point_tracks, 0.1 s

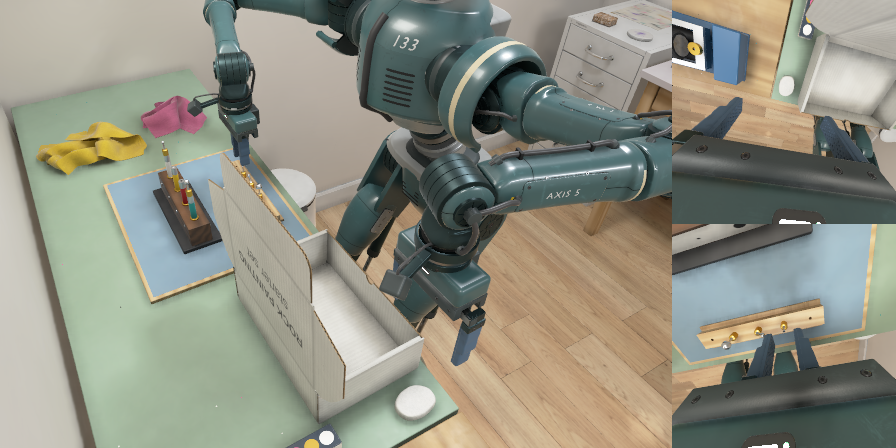R -212 -154 1224, -3 74 67, -49 -59 64, 28. L 118 122 691, -2 74 67, -52 -58 63, 110. Base. Camera 801, 2 -74 -67
0: (235.3, 107.1, 1.143)
1: (244.6, 160.0, 1.208)
2: (236.4, 149.0, 1.239)
10: (442.3, 252.4, 0.611)
11: (397.6, 285.8, 0.732)
12: (462.4, 356.9, 0.650)
base: (0.000, 0.000, 0.000)

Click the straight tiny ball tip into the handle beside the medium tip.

0: (235.5, 109.3, 1.146)
1: (244.4, 161.4, 1.213)
2: (236.9, 151.3, 1.241)
10: (442.3, 252.4, 0.611)
11: (397.6, 285.8, 0.732)
12: (462.4, 356.8, 0.651)
